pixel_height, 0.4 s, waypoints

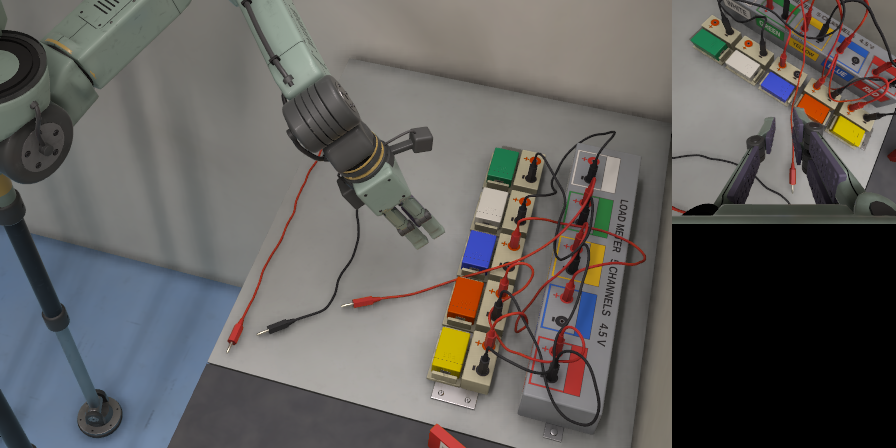R 105 968 806, 52 85 4, 24 -10 -96, 22. Base. Camera 1084, -1 77 64, 100 1 0

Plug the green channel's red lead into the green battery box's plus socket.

R384264072496505558500 B500500500
